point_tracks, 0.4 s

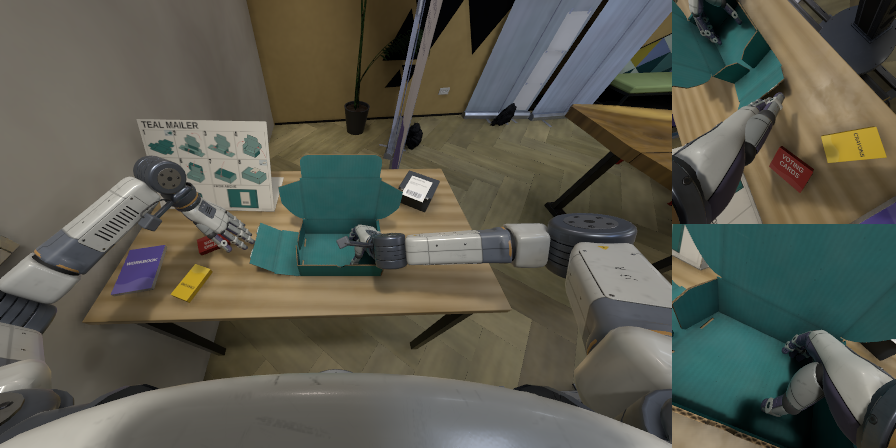R 56 80 706, -26 56 79, 1 -81 58, 80, tips 19 -1 124, 21 93 126, 4 94 124, -11 93 121, -27 96 106. L -356 46 629, -45 56 70, -89 -25 -37, 31, tips 55 -104 74, 27 -143 98, 4 -158 96, -18 -145 97, -39 -121 88. Base. Head 0 52. Camera 1402, 0 -62 -79
0: (366.9, 227.8, 0.612)
1: (353.3, 263.0, 0.677)
2: (352.2, 235.2, 0.735)
3: (0.019, -0.001, 0.124)
4: (0.021, 0.093, 0.126)
5: (0.004, 0.094, 0.124)
6: (-0.011, 0.093, 0.121)
7: (-0.027, 0.096, 0.106)
10: (210.8, 214.2, 0.545)
11: (198.0, 237.1, 0.620)
12: (218.1, 241.3, 0.639)
13: (0.055, -0.104, 0.074)
14: (0.027, -0.143, 0.098)
15: (0.004, -0.158, 0.096)
16: (-0.018, -0.145, 0.097)
17: (-0.039, -0.121, 0.088)
base: (0.000, 0.000, 0.000)
head: (0.001, 0.907)

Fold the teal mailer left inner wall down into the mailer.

0: (368.1, 231.2, 0.627)
1: (354.2, 265.8, 0.689)
2: (353.0, 238.9, 0.749)
3: (0.015, 0.000, 0.124)
5: (0.004, 0.094, 0.125)
6: (-0.012, 0.096, 0.122)
7: (-0.028, 0.097, 0.106)
10: (200.3, 220.0, 0.569)
11: (198.4, 243.4, 0.655)
12: (216.1, 245.7, 0.666)
14: (0.027, -0.143, 0.097)
15: (0.004, -0.154, 0.102)
17: (-0.040, -0.123, 0.085)
